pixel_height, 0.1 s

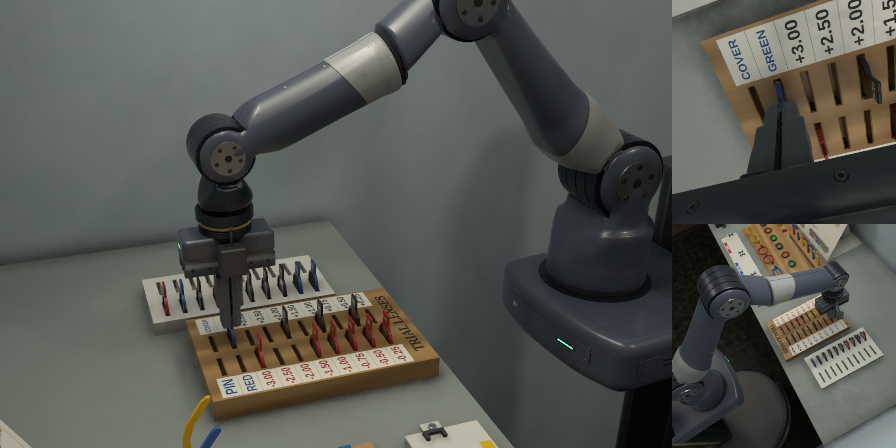R -133 542 915, 0 100 0, 95 0 32, 2. Camera 609, 0 41 91, 100 0 0

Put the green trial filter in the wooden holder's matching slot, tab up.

R229318062500500500498
